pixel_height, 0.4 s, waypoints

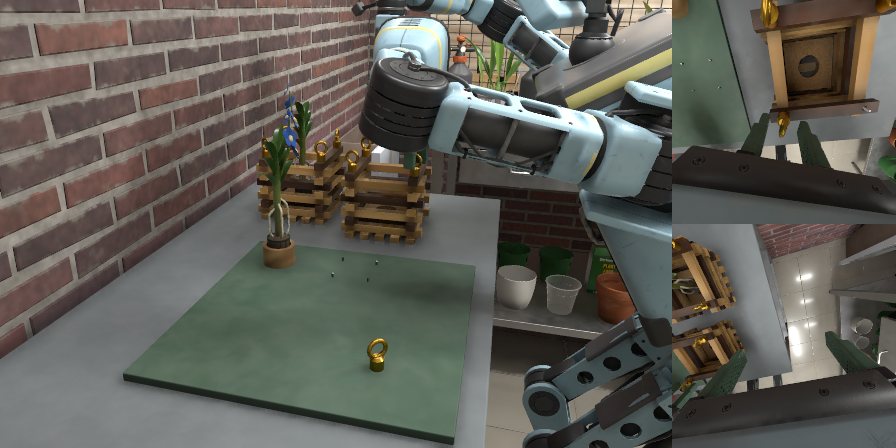R 125 146 1373, 0 100 0, 29 0 96, 110. L 148 270 1016, 0 100 0, 57 0 82, 40. Base. Camera 433, 0 36 93, 100 0 0

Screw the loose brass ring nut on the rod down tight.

R388068287 L415159163500395500500 B500500500
